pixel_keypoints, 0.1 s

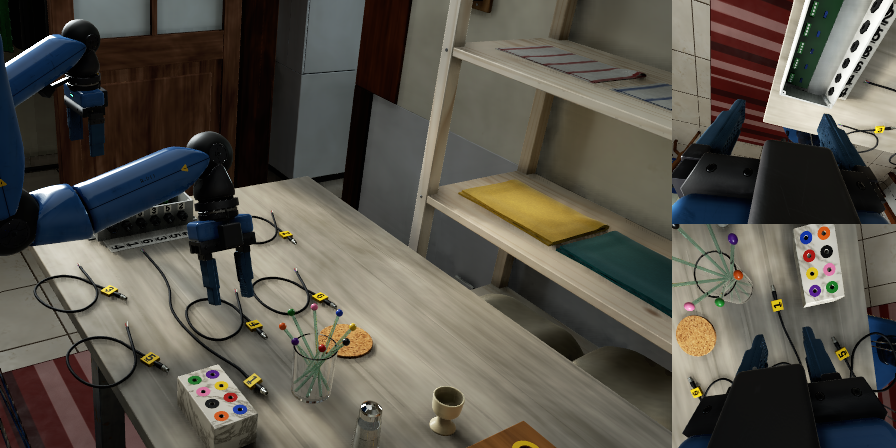R -170 112 1180, 14 99 10, -83 17 -53, 47. L -538 -177 1581, -10 89 45, 65 40 -65, 94. Camera 790, 10 -89 -45

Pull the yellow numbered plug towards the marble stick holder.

R383492500422592507366611493 L249296500
